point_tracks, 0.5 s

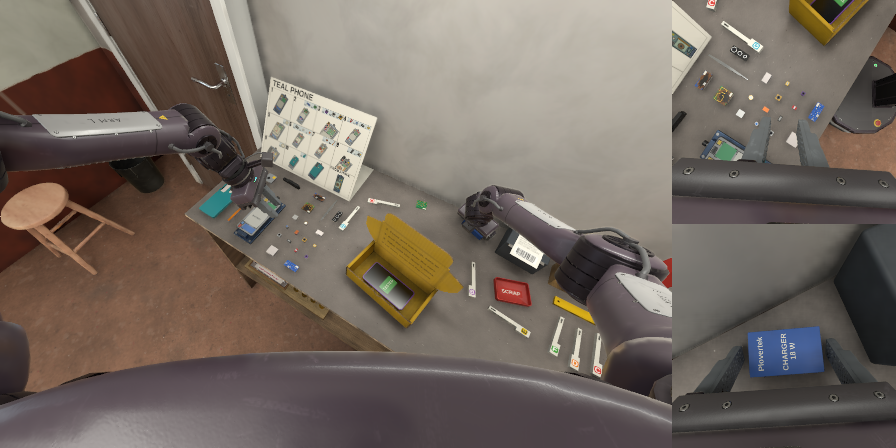R 464 7 899, 41 23 88, 57 70 -44, 93. L -164 -44 718, 42 52 74, -9 84 -54, 29. Base. Head 0 57. Camera 1580, 0 -54 -84
0: (476.7, 216.1, 0.793)
1: (461.8, 213.5, 0.924)
2: (488.8, 237.3, 0.874)
10: (242.4, 177.3, 0.629)
11: (271.1, 214.1, 0.705)
12: (274.9, 199.2, 0.731)
base: (0.000, 0.000, 0.000)
head: (0.000, 1.000)

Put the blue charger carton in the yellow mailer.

0: (477.3, 216.4, 0.791)
1: (462.6, 214.1, 0.921)
2: (489.0, 237.3, 0.873)
10: (242.5, 177.3, 0.629)
11: (271.1, 214.1, 0.705)
12: (275.0, 199.1, 0.732)
head: (0.002, 1.000)
